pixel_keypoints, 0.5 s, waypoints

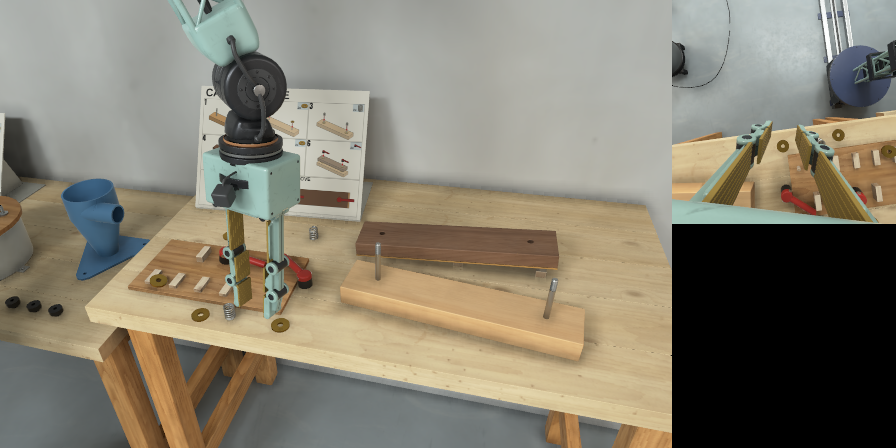R -128 116 844, -3 90 43, -85 -25 46, 48. Camera 1490, -4 -84 -55

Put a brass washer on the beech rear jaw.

R433520584452617585420602576
